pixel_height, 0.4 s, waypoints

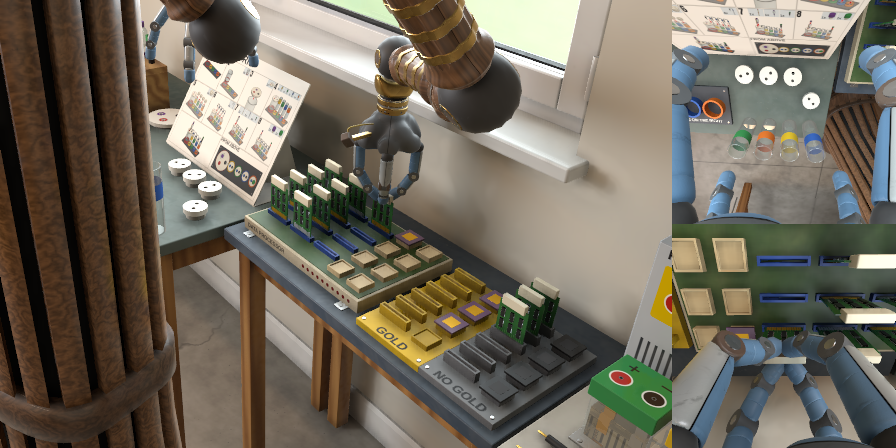R 132 699 1336, 0 100 0, 11 0 99, 10, tips 0 -16 177, 12 -3 176, -3 14 177, -14 3 177. L -260 494 1533, 0 100 3, 100 0 -7, 195, tips 0 110 179, 110 0 179, 0 -110 179, -110 0 179. Base. Camera 791, 2 50 86, 100 -5 0

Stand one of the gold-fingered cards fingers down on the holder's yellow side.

R385182115500500500490t500535473i458505461m504455458r545494458 L201055297500500500500 B500500500
